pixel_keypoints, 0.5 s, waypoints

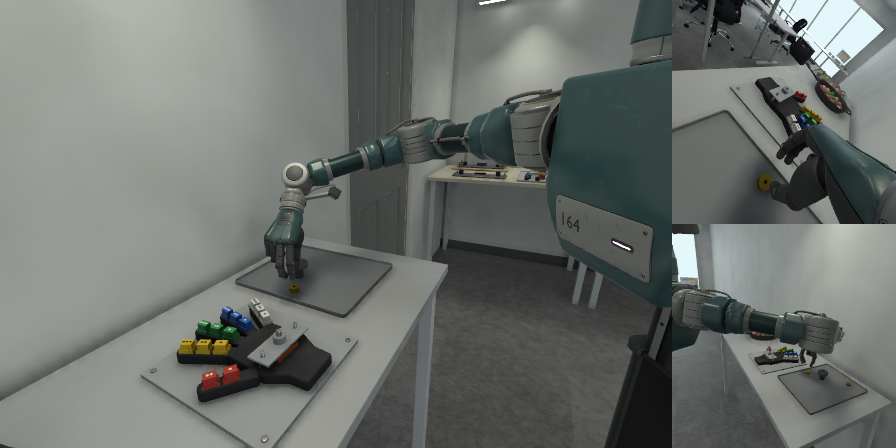R -103 107 767, 2 96 27, -23 27 -93, 31, tips 15 24 124, 24 70 126, 6 70 125, -10 40 66, -21 39 59. Base. Camera 407, -3 -95 -31

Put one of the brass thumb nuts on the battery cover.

R453515525460579524454593525t500501500i500499500m500499500r500500500l500500500 B500500500
